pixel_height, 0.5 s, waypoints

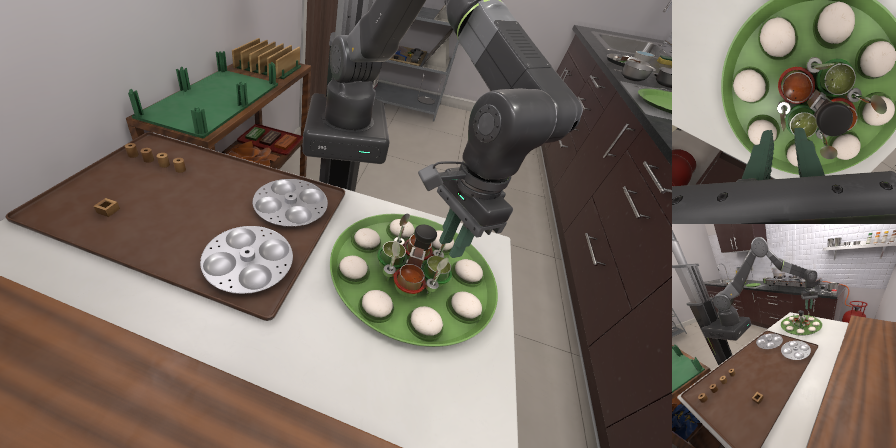R 239 403 413, 0 100 0, -32 0 95, 22. Base. Camera 552, 7 67 74, 100 -10 0

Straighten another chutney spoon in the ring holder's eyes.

R457230164500544500500 B500500500
